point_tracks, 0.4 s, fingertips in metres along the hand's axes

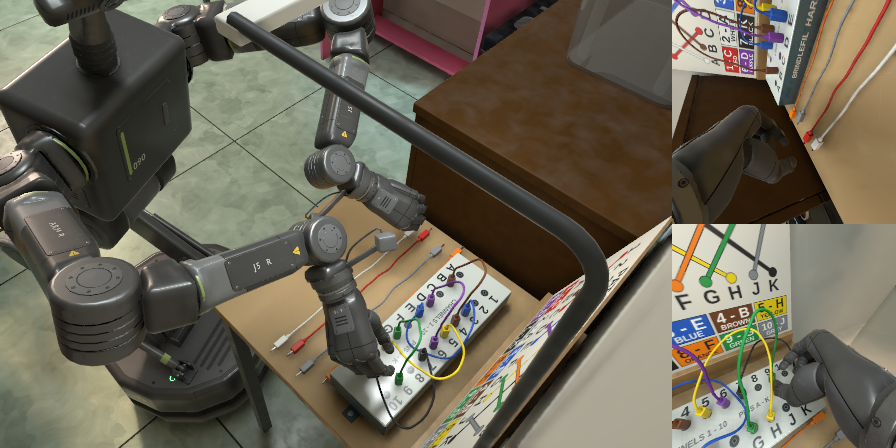R 81 209 838, 52 55 65, -4 78 -62, 9, tips 15 30 124, 15 64 125, 6 44 74, -10 40 68, -22 39 60. L 146 -17 1068, 46 5 88, -71 -58 40, 8, tips 15 -30 124, 16 -63 125, 6 -43 74, -10 -40 66, -21 -39 60. Base. Camera 900, 0 -62 -79
0: (348.1, 324.6, 0.760)
1: (387.1, 348.7, 0.847)
2: (387.4, 365.9, 0.829)
3 thumb: (0.015, 0.030, 0.124)
4 index: (0.015, 0.064, 0.125)
5 middle: (0.006, 0.044, 0.074)
6 ring: (-0.010, 0.040, 0.068)
7 little: (-0.022, 0.039, 0.060)
10: (385.3, 210.4, 0.962)
11: (402.9, 210.4, 1.074)
12: (413.9, 218.5, 1.063)
13 thumb: (0.015, -0.030, 0.124)
14 index: (0.016, -0.063, 0.125)
15 middle: (0.006, -0.043, 0.074)
16 ring: (-0.010, -0.040, 0.066)
17 little: (-0.021, -0.039, 0.060)
base: (0.000, 0.000, 0.000)

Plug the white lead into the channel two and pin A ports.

0: (322.1, 295.1, 0.740)
1: (356.3, 322.7, 0.835)
2: (358.2, 339.0, 0.817)
4 index: (0.015, 0.063, 0.125)
5 middle: (0.006, 0.043, 0.074)
6 ring: (-0.010, 0.040, 0.067)
7 little: (-0.021, 0.040, 0.060)
10: (376.7, 227.6, 0.982)
11: (402.2, 214.8, 1.085)
12: (412.7, 223.5, 1.073)
14 index: (0.015, -0.063, 0.125)
